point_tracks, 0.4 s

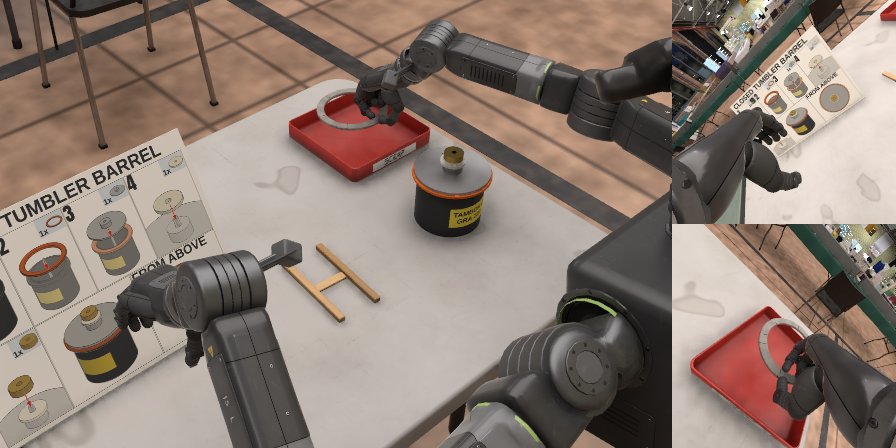R 78 -193 1750, -1 75 66, -77 -42 48, 2, tips 18 34 106, 19 57 109, 7 45 63, -10 43 56, -22 42 51. L -192 131 1090, -12 69 71, 65 60 -47, 60, tips 15 -9 125, 21 -84 126, 4 -84 125, -12 -85 122, -27 -87 109. Base. Camera 1062, 1 -75 -66
0: (378.5, 65.7, 1.670)
1: (380.8, 122.8, 1.744)
2: (371.4, 118.4, 1.755)
3: (0.018, 0.034, 0.106)
4: (0.019, 0.057, 0.109)
5: (0.007, 0.045, 0.063)
6: (-0.010, 0.043, 0.056)
7: (-0.022, 0.042, 0.051)
10: (172.0, 266.6, 1.005)
11: (191.6, 356.8, 1.071)
12: (153.0, 312.1, 1.108)
13: (0.015, -0.009, 0.125)
14: (0.021, -0.084, 0.126)
15: (0.004, -0.084, 0.125)
16: (-0.012, -0.085, 0.122)
17: (-0.027, -0.087, 0.109)
base: (0.000, 0.000, 0.000)

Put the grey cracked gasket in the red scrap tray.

0: (378.9, 84.7, 1.696)
1: (379.1, 140.3, 1.770)
2: (370.9, 136.2, 1.780)
3: (0.020, 0.051, 0.097)
4: (0.022, 0.040, 0.096)
6: (-0.011, 0.043, 0.056)
10: (172.0, 266.7, 1.005)
11: (191.7, 356.8, 1.071)
12: (153.0, 312.1, 1.109)
14: (0.021, -0.085, 0.126)
15: (0.004, -0.085, 0.125)
16: (-0.012, -0.085, 0.121)
